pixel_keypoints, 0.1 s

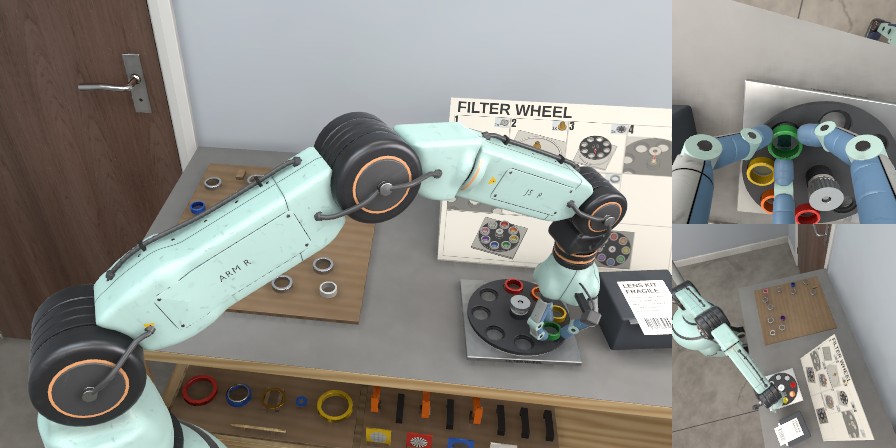R 349 165 1038, 1 78 63, -90 -26 34, 26, tips 0 -20 146, 19 11 146, -18 10 147. Base. Camera 829, -2 -78 -63

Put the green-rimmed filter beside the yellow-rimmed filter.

R729572503724658505704649500t500507497i488494495m512494495 B500500500
